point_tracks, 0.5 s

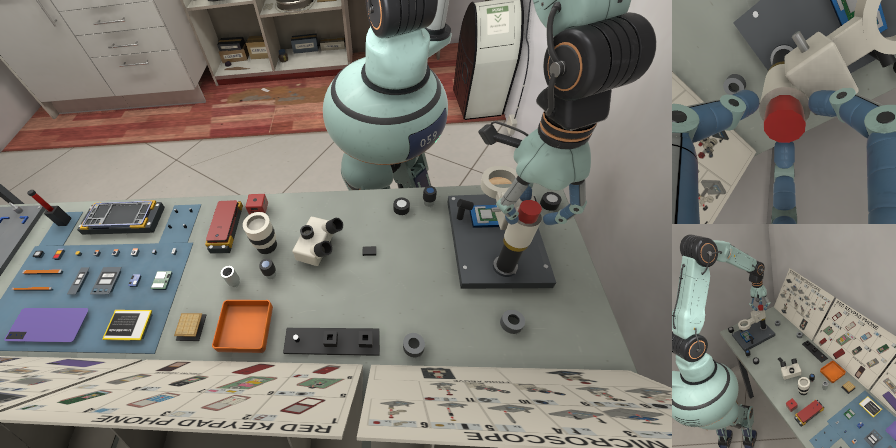R 306 -24 595, 13 60 79, 91 -39 15, 44, tips 0 -30 146, 26 15 146, -26 15 147. Base. Camera 1514, -13 -60 -79
0: (553.8, 150.7, 0.501)
1: (511.8, 215.7, 0.591)
2: (545.6, 200.3, 0.600)
3: (0.000, -0.030, 0.146)
4: (0.026, 0.015, 0.146)
5: (-0.026, 0.015, 0.147)
base: (0.000, 0.000, 0.000)

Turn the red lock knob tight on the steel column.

0: (554.0, 150.6, 0.501)
1: (532.6, 224.0, 0.577)
2: (525.2, 192.7, 0.614)
